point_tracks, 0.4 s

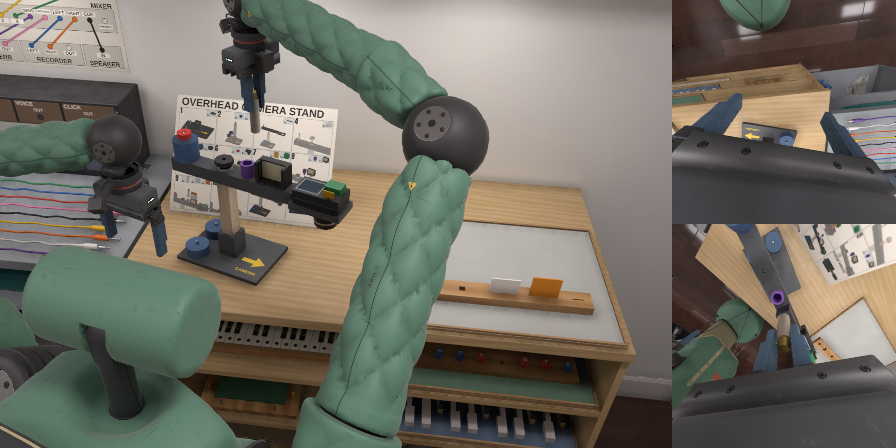R -162 -239 1253, -2 81 59, 62 -46 64, 18. L -374 29 1182, -2 81 59, -89 -28 36, 110. Base. Camera 966, 2 -81 -59
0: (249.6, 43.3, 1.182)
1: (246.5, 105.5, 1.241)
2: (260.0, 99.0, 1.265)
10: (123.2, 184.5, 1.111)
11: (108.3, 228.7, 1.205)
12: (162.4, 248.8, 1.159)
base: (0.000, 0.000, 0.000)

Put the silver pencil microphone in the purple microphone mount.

0: (239.9, 72.7, 1.222)
1: (240.1, 129.8, 1.288)
2: (247.5, 126.3, 1.300)
10: (124.0, 184.5, 1.111)
11: (109.0, 228.7, 1.205)
12: (163.1, 248.9, 1.159)
